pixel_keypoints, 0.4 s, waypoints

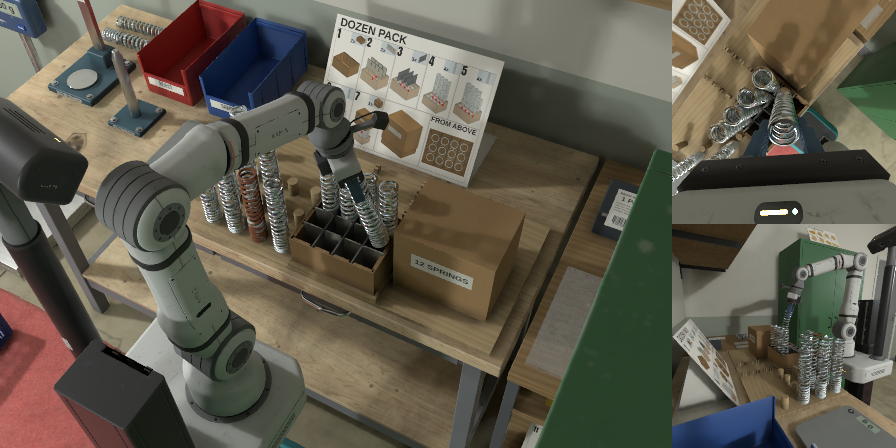R 35 -68 1381, 28 56 78, 28 73 -63, 40. Base. Camera 1300, -5 -64 -77

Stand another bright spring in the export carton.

R496385500509432499517462502
